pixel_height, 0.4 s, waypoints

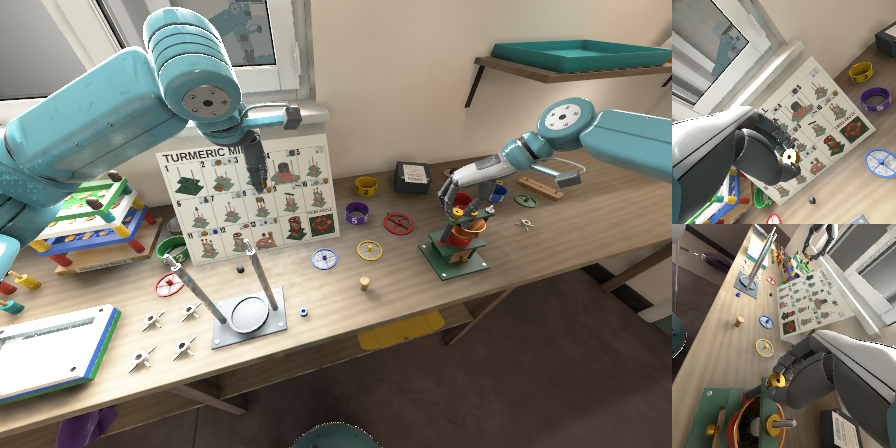R 282 344 390, 0 100 -1, -97 1 26, 18, tips 15 28 125, 24 62 126, 6 62 125. L -146 242 360, 0 100 1, 26 1 -97, 19, tips 15 -28 125, 24 -61 125, 6 -62 126. Base. Head 0 45. Camera 524, 0 71 71, 100 0 0

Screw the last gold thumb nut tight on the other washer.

R457209179500500500507t500497500i500504500m500503500 L258179282500500500485t500493499i499503499m500504498 B500500500
